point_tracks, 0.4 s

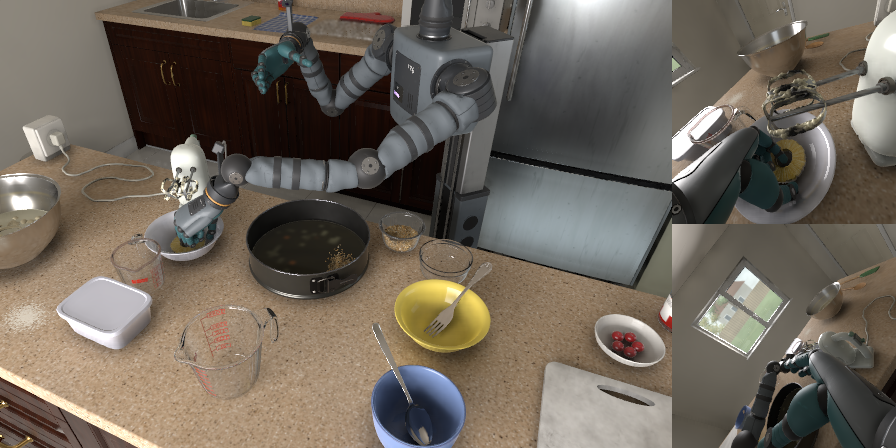R -118 -353 1113, 41 62 -67, -91 36 -22, 96, tips 15 -12 123, 21 106 124, 4 106 125, -13 107 122, -28 104 102. L -305 29 1076, -5 62 78, 94 -24 25, 17, tips 15 -25 124, 15 -70 125, 6 -44 74, -10 -40 66, -22 -39 60. Camera 688, 0 -80 -60
0: (267.6, 49.9, 1.193)
1: (307.1, 62.2, 1.125)
2: (260.2, 77.0, 1.100)
3: (0.015, -0.012, 0.123)
4: (0.021, 0.106, 0.124)
5: (0.004, 0.106, 0.125)
6: (-0.013, 0.107, 0.122)
7: (-0.028, 0.104, 0.102)
10: (187.9, 200.7, 0.982)
11: (206.4, 234.1, 1.080)
12: (189.7, 238.1, 1.071)
13: (0.015, -0.025, 0.124)
14: (0.015, -0.070, 0.125)
15: (0.006, -0.044, 0.074)
16: (-0.010, -0.040, 0.066)
17: (-0.022, -0.039, 0.060)

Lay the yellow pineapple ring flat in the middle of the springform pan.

0: (267.6, 49.9, 1.193)
1: (307.1, 62.3, 1.125)
2: (260.2, 77.0, 1.100)
10: (188.7, 203.6, 0.986)
11: (207.5, 236.5, 1.085)
12: (190.2, 240.7, 1.075)
13: (0.015, -0.023, 0.124)
16: (-0.009, -0.040, 0.066)
17: (-0.021, -0.039, 0.060)
